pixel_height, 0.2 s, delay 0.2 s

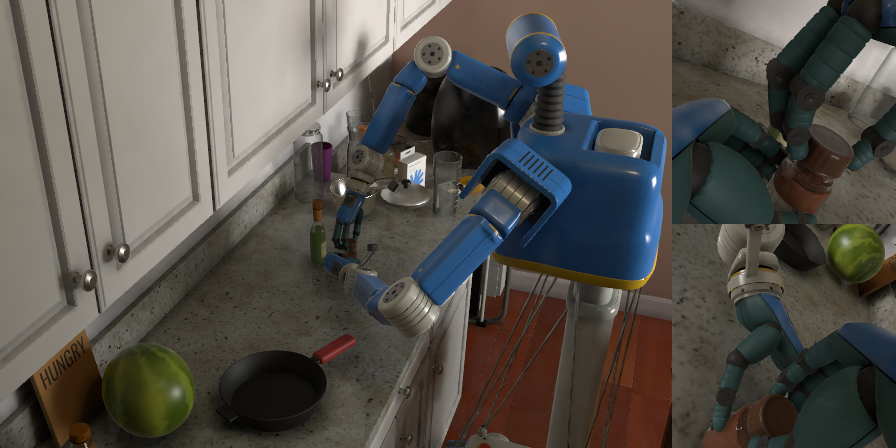R 34 1091 1890, 0 100 1, -55 1 -84, 32, tips 16 21 124, 21 68 126, 4 68 124. L 31 1141 1888, 35 38 86, 93 0 -37, 35, tips 14 -22 124, 20 -71 125, 4 -72 125. Camera 1194, 0 48 88, 100 0 0

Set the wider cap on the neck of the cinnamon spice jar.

R348243100500554500484t501522495i499484495m501496499 L347259052500500500485t502462485i500526491m501515495
